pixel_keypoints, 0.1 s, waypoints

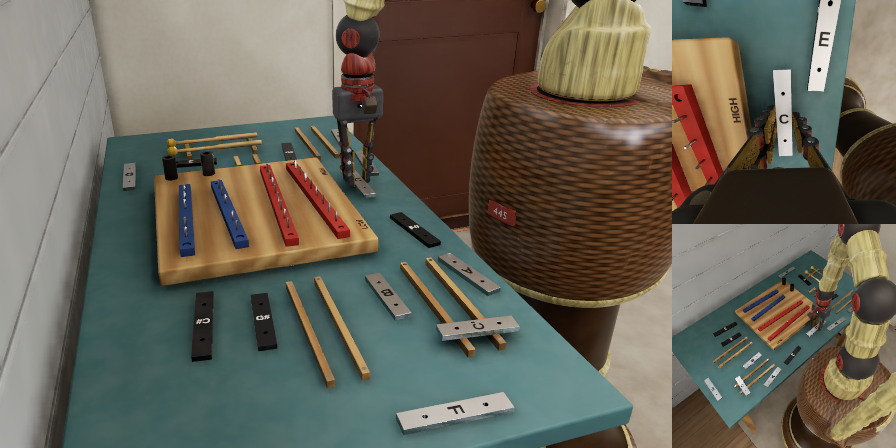R 45 -105 1212, 2 89 45, 96 -15 25, 24. Base. Camera 488, -1 -89 -46

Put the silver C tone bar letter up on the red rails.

R520330491511415493528412491 B500501500
